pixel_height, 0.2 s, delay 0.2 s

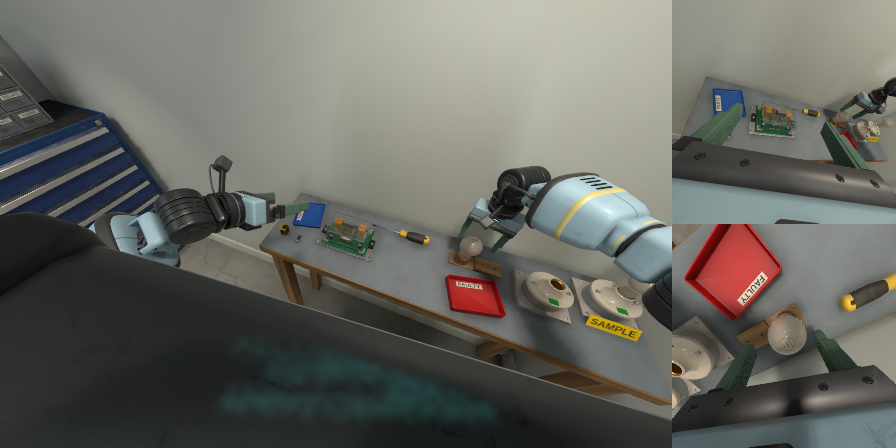R 416 524 396, 0 100 -1, -78 1 63, 80. L -117 360 386, 61 44 66, 79 -27 -55, 110. Base. Camera 641, 0 75 66, 100 0 0

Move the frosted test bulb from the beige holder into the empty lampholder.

R469246077500495500500 L285200280 B500500500
